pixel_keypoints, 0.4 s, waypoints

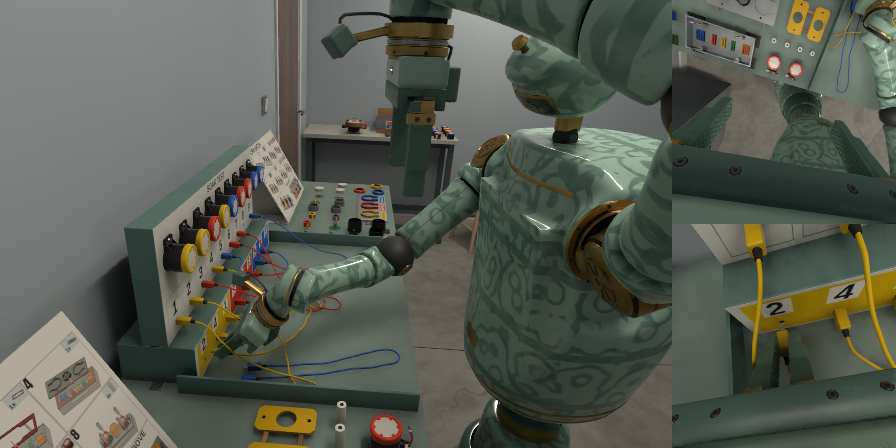R -222 247 874, -73 62 31, 7 -37 92, 12. L 79 -63 505, -4 92 38, 0 -38 93, 110. Base. Camera 620, 4 -93 -38

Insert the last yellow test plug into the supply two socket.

R426646507383699513386690501 L578250500 B500500500
